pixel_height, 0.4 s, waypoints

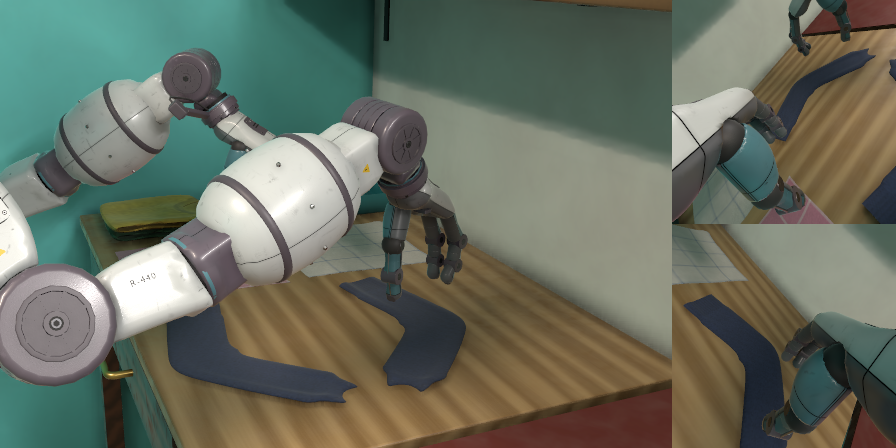R 120 428 1102, 0 100 -1, 67 1 74, 83, tips 22 6 153, 30 109 155, 6 109 154. L -113 404 1314, 0 100 1, -100 0 9, 82, tips 22 -8 153, 30 -110 155, 6 -111 154. Base. Camera 543, 0 30 95, 100 -1 0

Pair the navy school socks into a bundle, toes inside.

R428277099500451500495t500502500i500498500m500497500 L243258116500538500496t500499500i500502500m500503500 B500500500
